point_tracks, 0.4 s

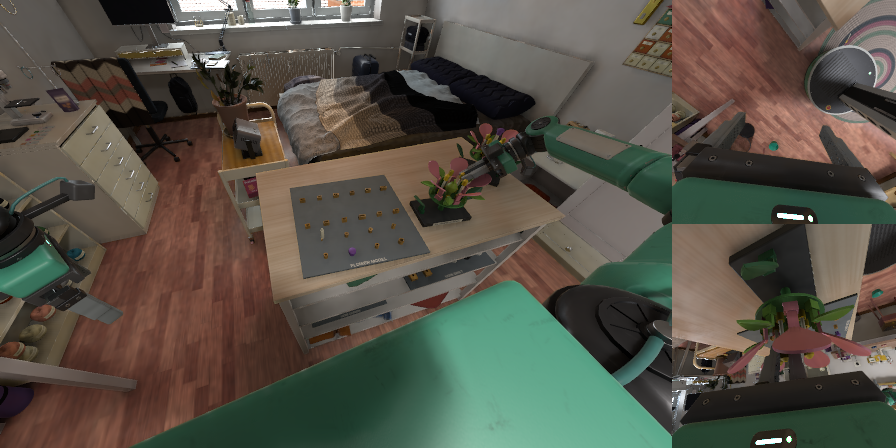R 421 -157 729, -71 42 56, -5 77 -64, 13. L -386 109 356, -1 65 76, 82 44 -37, 110. Base. Camera 1448, 1 -65 -76
0: (506.4, 152.7, 0.662)
1: (462.7, 171.6, 0.739)
2: (465.9, 177.9, 0.718)
10: (9.7, 248.8, 0.265)
11: (110.3, 315.8, 0.332)
12: (75.9, 270.2, 0.380)
base: (0.000, 0.000, 0.000)

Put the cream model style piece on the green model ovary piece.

0: (506.0, 153.0, 0.663)
1: (462.1, 171.1, 0.744)
2: (466.4, 179.5, 0.716)
10: (9.7, 248.3, 0.265)
11: (110.3, 315.4, 0.332)
12: (76.0, 269.9, 0.380)
